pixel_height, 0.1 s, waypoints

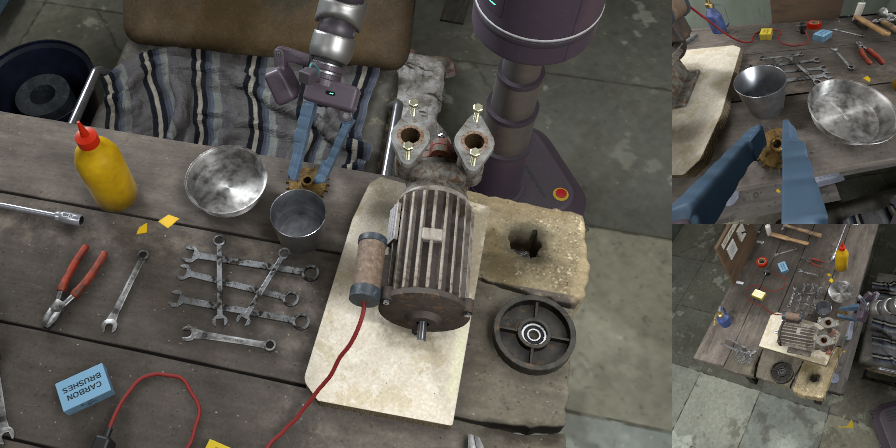R -121 1171 806, -29 58 -76, -95 -11 28, 31. Camera 1656, -4 86 51, 100 4 0

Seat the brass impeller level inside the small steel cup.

R298176476500500500500
